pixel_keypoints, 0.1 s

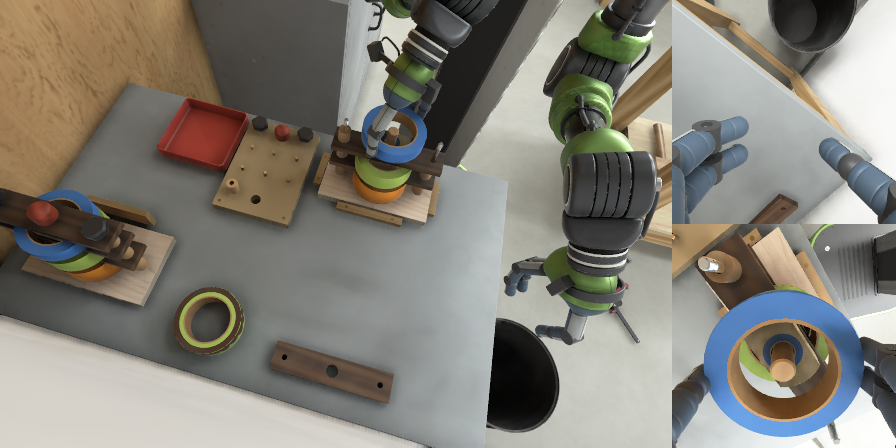R 102 -163 651, -6 41 91, 69 -65 34, 102, tips 0 -60 146, 12 59 147, -12 59 147. L 300 129 580, -11 51 85, 32 83 -46, 52, tips 0 35 145, 12 -34 146, -12 -34 147. Base. Camera 1521, 6 -42 -91

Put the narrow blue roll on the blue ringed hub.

R573278501537384505576333498t500520502i500484501m500483501 L744578500707659498679590502t500499500m500500500 B500500500
